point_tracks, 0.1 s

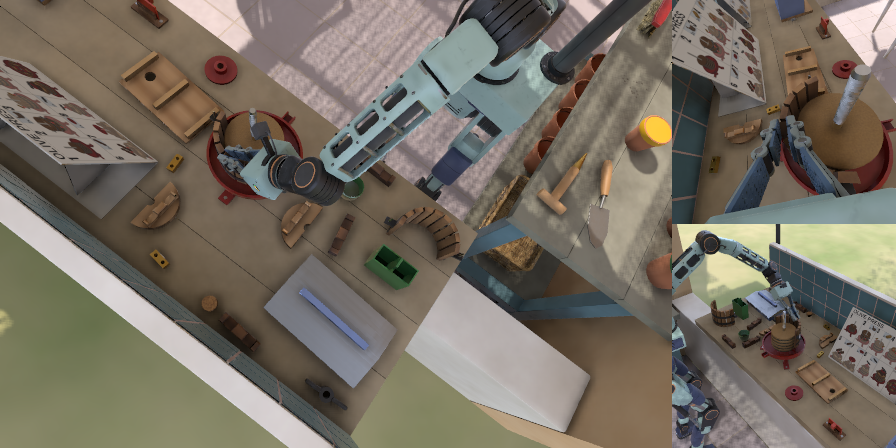R -222 -141 858, -69 -26 68, 58 -76 30, 11. Base. Camera 1019, 16 -25 -96
0: (261.9, 165.1, 0.777)
1: (224.6, 161.1, 0.853)
2: (234.2, 150.7, 0.862)
base: (0.000, 0.000, 0.000)

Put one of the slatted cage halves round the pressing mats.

0: (263.4, 165.1, 0.780)
1: (227.8, 159.2, 0.858)
2: (234.0, 152.5, 0.864)
